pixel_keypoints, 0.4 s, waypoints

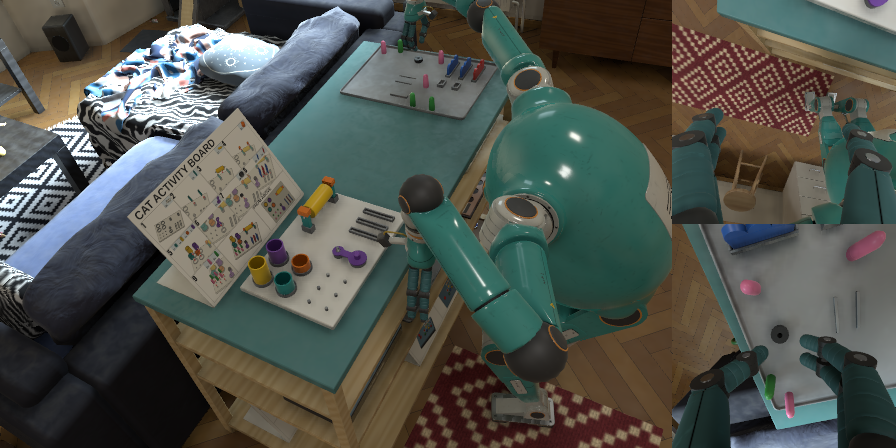R 271 -607 1963, 13 69 71, -66 59 -46, 34, tips 0 -26 146, 12 25 147, -12 25 147. L 173 113 1131, 14 68 72, 29 -73 62, 126, tips 0 75 145, 12 -74 147, -12 -74 147. Base. Camera 1923, -14 -68 -72

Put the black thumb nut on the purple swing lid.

R580203525587244525576257523t500500500i500501500m500501500 L586525500 B500500500
